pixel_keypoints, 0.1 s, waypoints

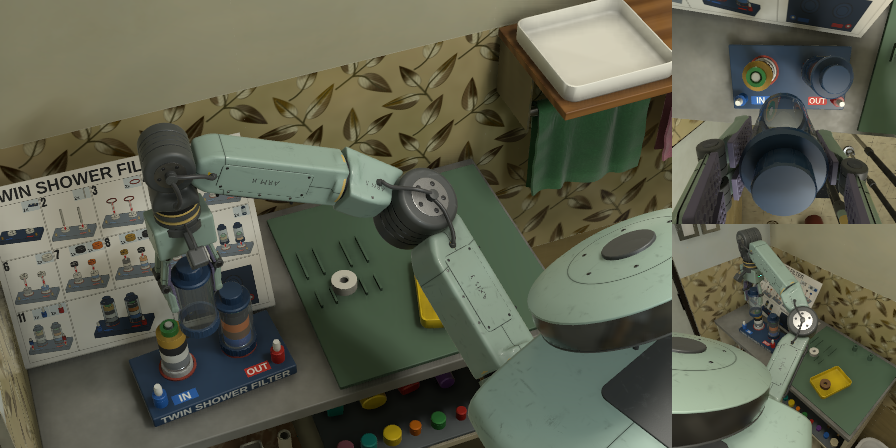R -206 89 1608, 5 71 71, 91 -33 27, 56. Base. Camera 1443, -3 -70 -71

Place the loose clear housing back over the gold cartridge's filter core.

R319502515310600515352574515 B499500500
